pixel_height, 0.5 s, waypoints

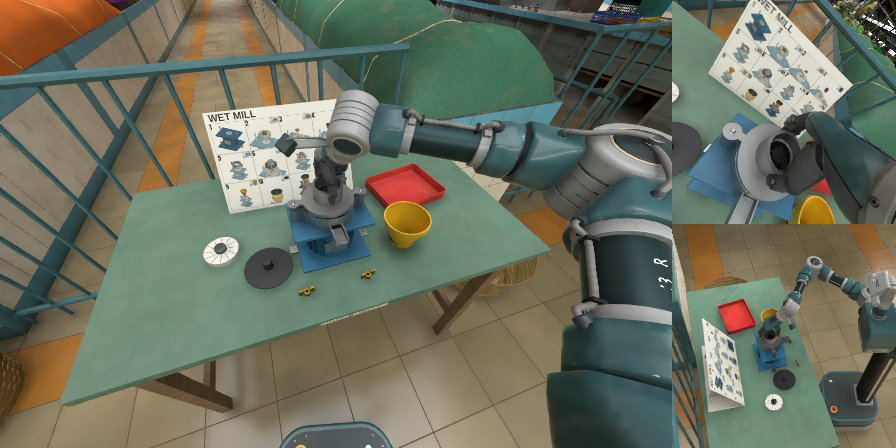R -21 366 448, 0 100 -1, -29 0 96, 64, tips 15 10 124, 24 89 126, 6 89 125, -10 41 58, -21 41 53. Base. Head -3 47. Camera 570, 0 74 67, 100 0 0

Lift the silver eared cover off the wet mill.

R321172252500501500485t501532494i499486500m500486498r499502498l500501497 B500500500 E500500
